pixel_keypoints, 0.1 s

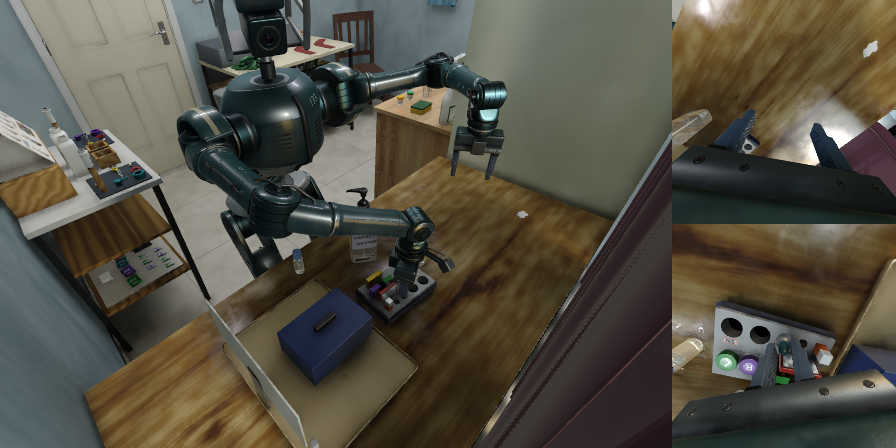R 172 161 858, 1 77 64, -36 60 -71, 20. L 366 -140 928, 5 76 64, 96 15 -25, 78. Base. Camera 744, -5 -76 -65

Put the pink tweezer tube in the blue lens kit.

R572533456567578462564597460 L642361500 B500500500
